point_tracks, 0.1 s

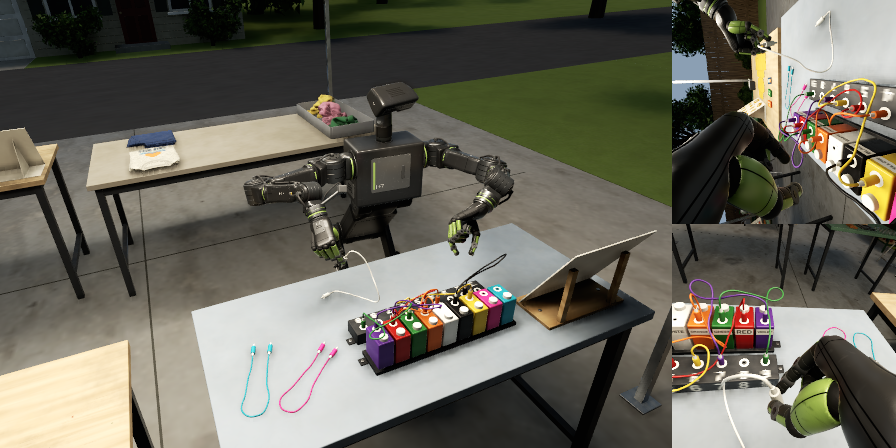R 19 104 1341, 47 78 42, -5 50 -87, 2, tips 16 34 124, 16 57 125, 7 45 64, -10 43 57, -22 41 52. L 358 75 1265, -3 96 -28, 100 1 -9, 13, tips 15 -27 124, 16 -66 126, 7 -44 74, -10 -40 66, -21 -39 59. Base. Camera 935, -4 -87 -49
0: (321.7, 226.9, 1.292)
1: (341.5, 255.9, 1.351)
2: (341.2, 260.1, 1.332)
3: (0.016, 0.034, 0.124)
4: (0.016, 0.057, 0.125)
5: (0.007, 0.045, 0.064)
6: (-0.010, 0.043, 0.057)
7: (-0.022, 0.041, 0.052)
10: (461.0, 209.1, 1.298)
11: (468.8, 249.9, 1.263)
12: (456.8, 249.7, 1.266)
13: (0.015, -0.027, 0.124)
14: (0.016, -0.066, 0.126)
15: (0.007, -0.044, 0.074)
16: (-0.010, -0.040, 0.066)
17: (-0.021, -0.039, 0.059)
base: (0.000, 0.000, 0.000)

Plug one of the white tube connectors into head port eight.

0: (327.9, 235.3, 1.312)
1: (349.6, 264.5, 1.360)
2: (348.5, 268.3, 1.343)
3: (0.016, 0.041, 0.122)
4: (0.017, 0.051, 0.124)
6: (-0.010, 0.043, 0.056)
10: (461.1, 209.2, 1.298)
11: (468.9, 250.1, 1.263)
12: (456.9, 249.9, 1.266)
13: (0.015, -0.028, 0.124)
14: (0.015, -0.067, 0.125)
17: (-0.021, -0.039, 0.060)
